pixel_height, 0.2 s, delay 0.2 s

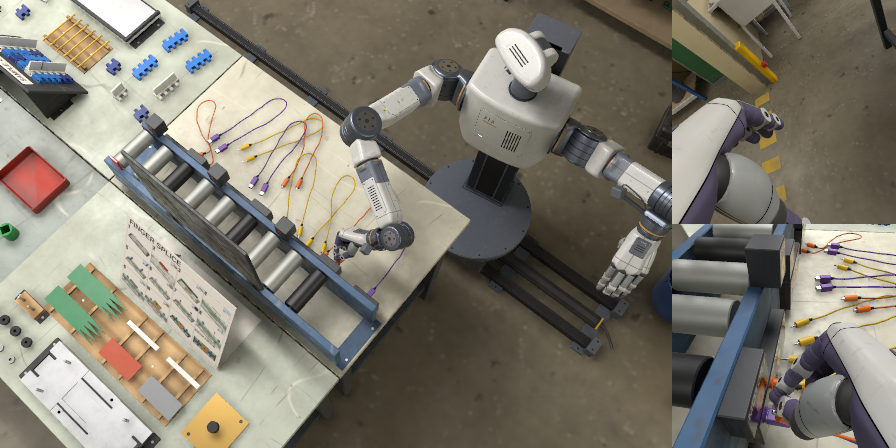R -54 1755 615, -45 80 -39, -65 0 76, 0, tips 10 44 121, 17 47 124, 7 45 63, -10 43 56, -22 42 51. L 605 1462 479, 0 100 0, 52 0 85, 96, tips 15 12 123, 21 -106 124, 4 -106 125, -13 -107 122, -28 -104 102. Base. Camera 1880, -3 93 38, 100 3 0

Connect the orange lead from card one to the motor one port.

R336258120500500500500t509527486i506472483m500499500r500500500l501499501 L610268417500500500500 B500500500
